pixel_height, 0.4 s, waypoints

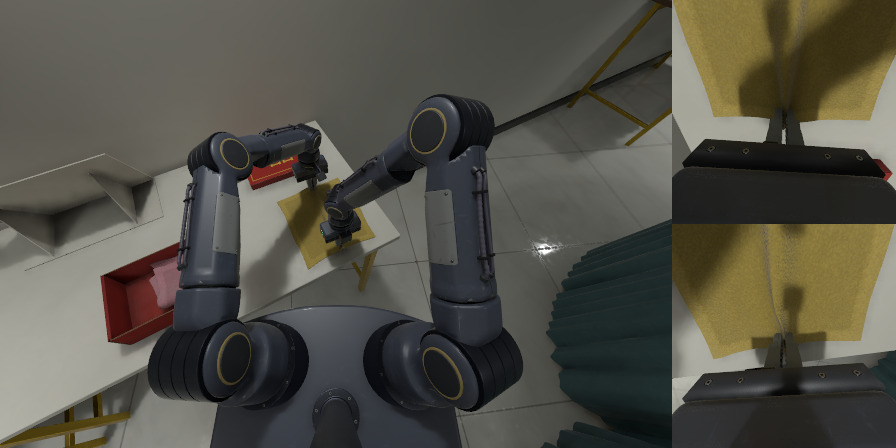R 13 748 366, 0 100 0, 91 0 41, 4. L -85 749 588, 0 100 0, -91 0 -40, 5. Base. Head 0 60. Camera 777, 0 87 50, 100 0 0

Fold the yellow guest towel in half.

R340233080500499500501 L310176079500498500501 B500500500 E500500
